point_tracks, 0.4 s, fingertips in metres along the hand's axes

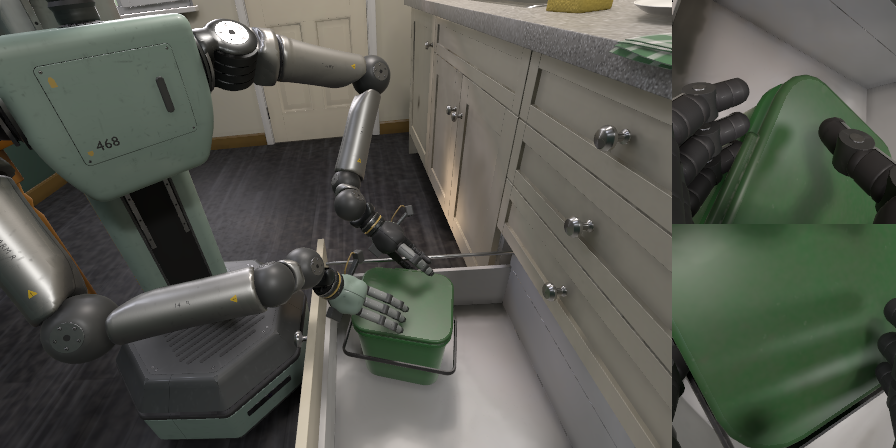R 86 198 766, 63 50 60, 70 -1 -72, 120, tips 0 -70 145, 23 68 146, 0 68 147, -23 70 147. L 211 106 825, 76 65 3, 1 3 -100, 44, tips 0 32 145, 23 -30 147, 0 -30 147, -23 -31 147. Camera 810, -10 -81 -57
0: (340.4, 290.8, 0.694)
1: (350.5, 306.0, 0.817)
2: (399.1, 316.7, 0.716)
3 thumb: (0.000, -0.070, 0.145)
4 index: (0.023, 0.068, 0.146)
5 middle: (0.000, 0.068, 0.147)
6 ring: (-0.023, 0.070, 0.147)
10: (384.7, 234.6, 0.821)
11: (425.9, 268.8, 0.793)
12: (418.9, 264.5, 0.857)
13 thumb: (0.000, 0.032, 0.145)
14 index: (0.023, -0.030, 0.147)
15 middle: (0.000, -0.030, 0.147)
16 ring: (-0.023, -0.031, 0.147)

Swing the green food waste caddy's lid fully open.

0: (339.4, 296.0, 0.705)
1: (350.9, 312.0, 0.824)
2: (398.0, 321.3, 0.723)
3 thumb: (0.000, -0.068, 0.146)
6 ring: (-0.023, 0.063, 0.148)
10: (384.7, 233.3, 0.818)
11: (426.0, 267.7, 0.790)
12: (418.9, 263.5, 0.854)
13 thumb: (0.000, 0.031, 0.145)
14 index: (0.023, -0.029, 0.147)
16 ring: (-0.023, -0.025, 0.146)
